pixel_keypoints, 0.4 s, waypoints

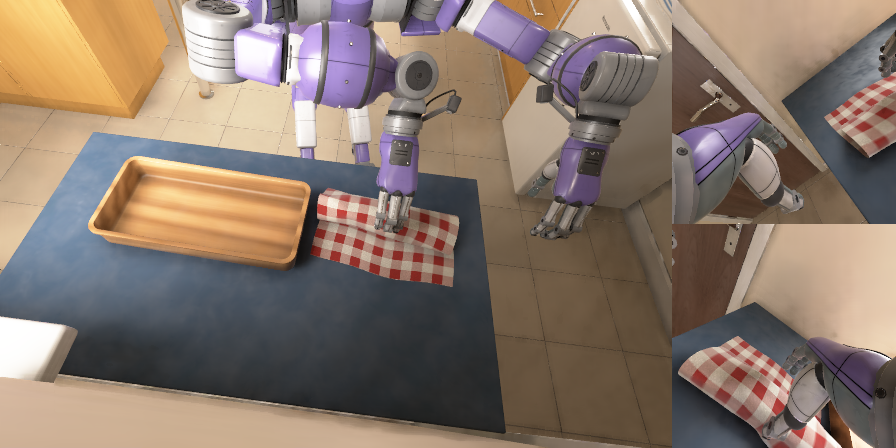R 108 -34 623, -6 56 83, -10 82 -56, 80, tips 15 -1 125, 21 94 125, 4 94 125, -13 94 122. L 361 -25 595, -5 49 87, 17 -85 49, 70, tips 15 -4 124, 21 -89 125, 4 -89 126, -13 -90 122. Base. Camera 597, 5 -49 -87

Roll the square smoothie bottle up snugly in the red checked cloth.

R567427566552465542552509571t500514500i500482500m500484500r500484500 Lt500500500r500500500
